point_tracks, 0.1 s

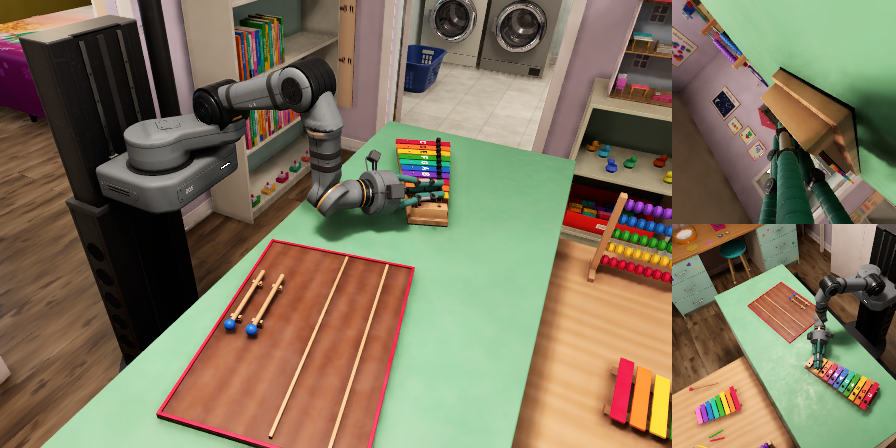R 245 -85 1169, 89 -8 45, -18 84 50, 15. Base. Camera 665, 2 -81 -58
0: (394.9, 190.4, 1.115)
1: (438.0, 181.5, 1.161)
2: (433.8, 194.2, 1.178)
base: (0.000, 0.000, 0.000)

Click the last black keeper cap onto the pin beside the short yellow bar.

0: (394.9, 190.0, 1.114)
1: (438.6, 178.9, 1.157)
2: (433.4, 195.4, 1.180)
